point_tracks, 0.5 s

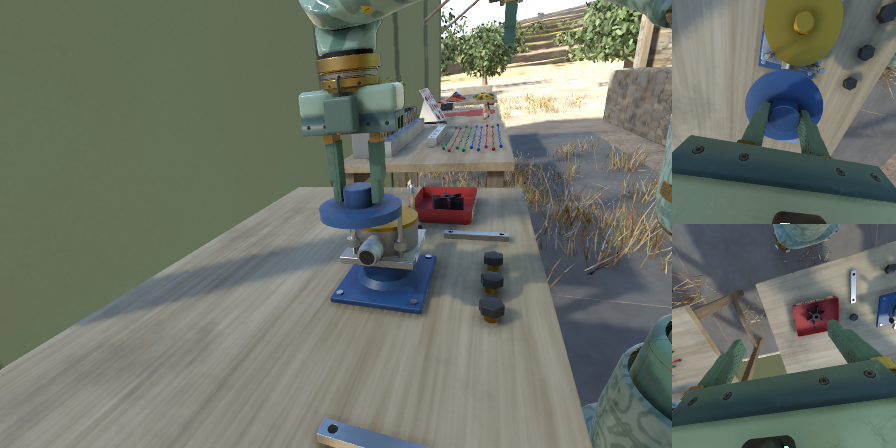R 382 -408 771, 11 93 36, -41 37 -83, 110. L 28 -40 435, 10 93 36, 92 4 -38, 38. Base. Camera 309, -11 -93 -36
0: (512.3, -26.7, 0.728)
1: (508.1, 39.7, 0.826)
2: (508.5, 35.6, 0.717)
10: (349.1, 87.5, 0.392)
11: (380.2, 190.8, 0.424)
12: (336.1, 190.4, 0.446)
base: (0.000, 0.000, 0.000)

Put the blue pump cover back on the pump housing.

0: (512.5, -26.7, 0.728)
1: (508.2, 39.7, 0.826)
2: (508.6, 35.5, 0.717)
10: (374.8, 79.8, 0.476)
11: (386.6, 166.5, 0.516)
12: (373.2, 166.8, 0.523)
